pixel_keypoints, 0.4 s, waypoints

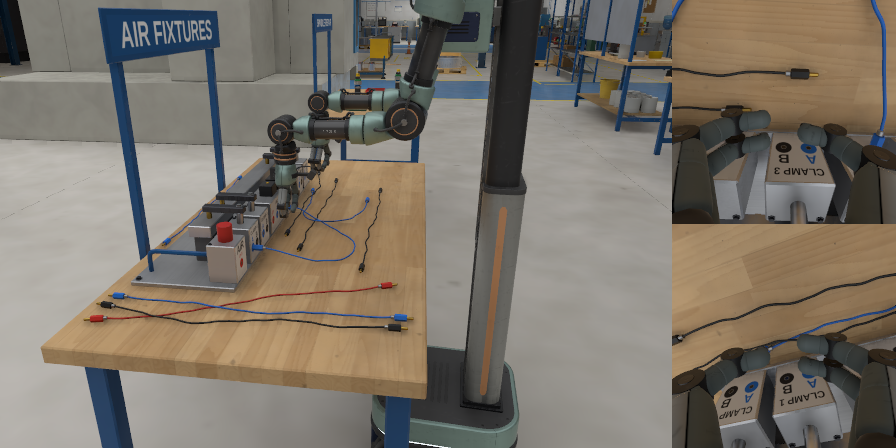R -50 -188 1831, 1 93 36, -38 34 -86, 23, tips 0 -21 129, 12 19 130, -12 20 131. L -133 -25 1442, 1 93 37, -16 36 -92, 23, tips 0 21 129, 12 -19 130, -12 -19 130. Base. Camera 584, -1 -93 -37

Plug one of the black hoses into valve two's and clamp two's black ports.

R484367497486416495483420500t500501500i500500500m500500500 L449423496448491493453481499t500500500i500500500m500499500 B502472500
